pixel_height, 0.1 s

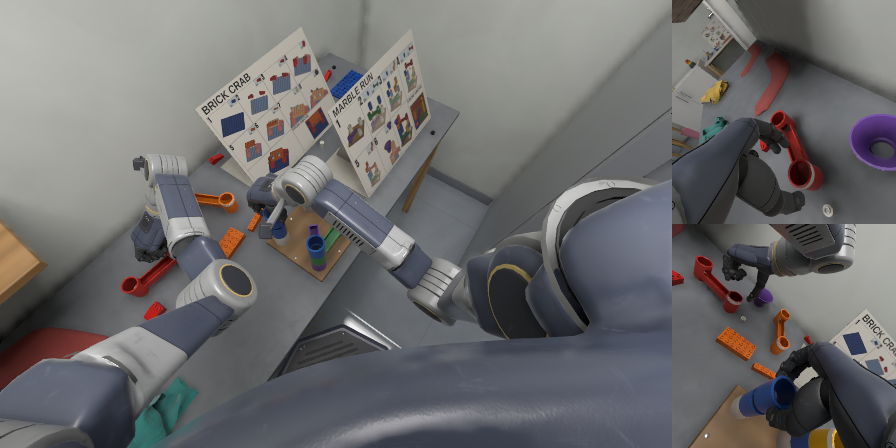R -155 618 336, 0 100 4, -88 -2 48, 36, tips 15 18 124, 24 70 126, 7 69 125, -10 43 56, -22 42 51. L -428 687 284, 0 100 0, 69 0 72, 60, tips 15 -9 125, 24 -84 126, 6 -84 125, -10 -40 66, -21 -39 59. Base. Camera 785, 0 90 45, 100 0 0

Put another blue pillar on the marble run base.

R271213162500500500485t500511498i500495499m500494498r500500500l500500500 L166243098t500500500i500500500r500500500l500500499 B500500500
